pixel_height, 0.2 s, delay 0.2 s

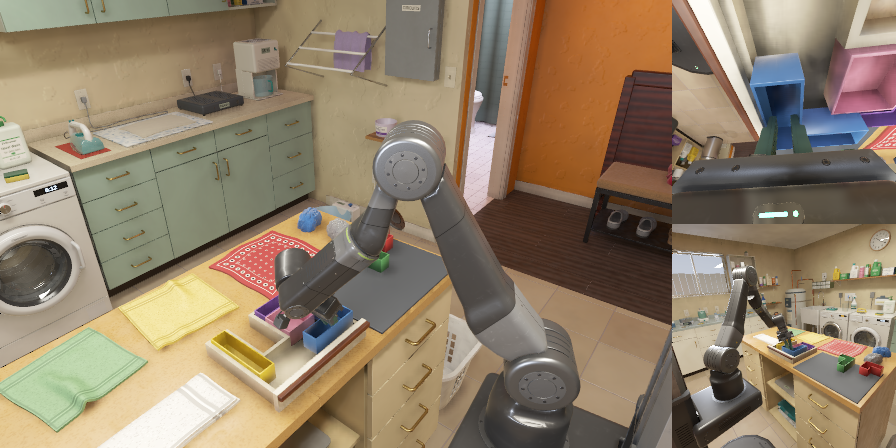R -35 735 872, 30 89 35, -75 0 66, 17. Camera 807, -1 48 88, 100 3 0

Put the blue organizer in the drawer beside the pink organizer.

R330324062500500500503
